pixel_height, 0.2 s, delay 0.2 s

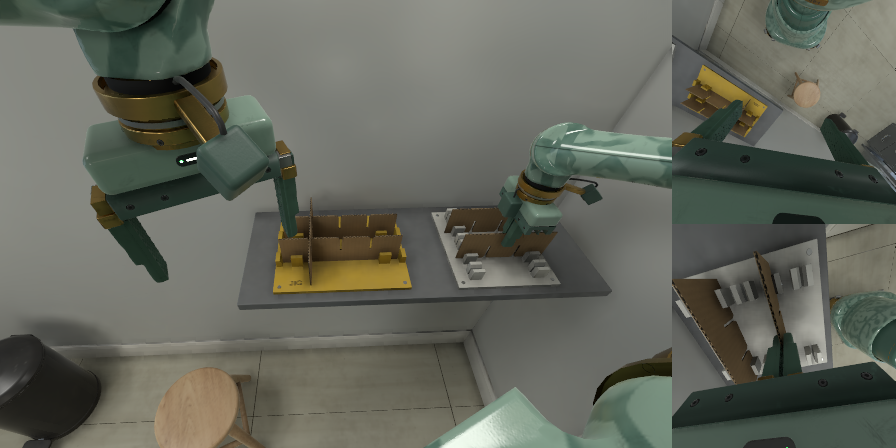R 348 471 413, 0 100 0, 3 0 -100, 2. L -101 218 187, 0 100 0, -90 0 -44, 110. Base. Camera 544, 0 72 70, 100 0 0

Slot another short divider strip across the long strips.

R512210152500500500498 L226242327 B500500500
